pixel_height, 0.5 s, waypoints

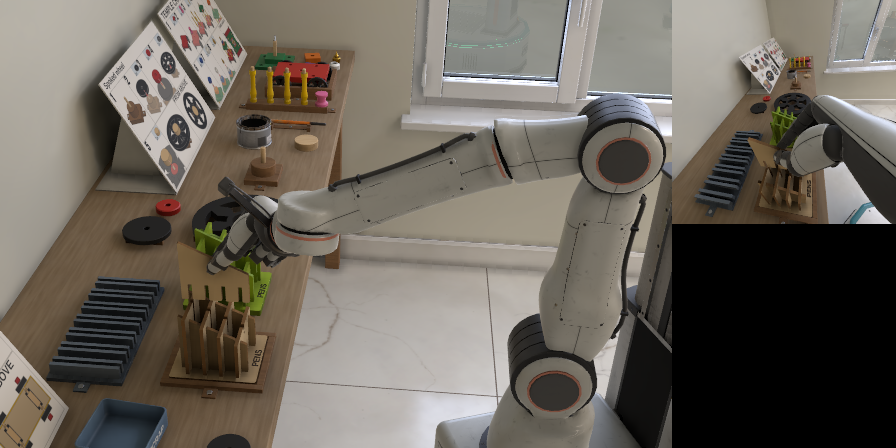R -181 812 1225, -64 76 15, 21 -2 98, 0, tips 21 56 176, 23 76 178, 9 64 89, -14 60 80, -31 59 73. Base. Camera 1023, 1 52 86, 100 -1 0

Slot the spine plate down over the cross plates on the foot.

R217265200500500500501t505532486i507469485m500499500r500500500l501500501 B500500500
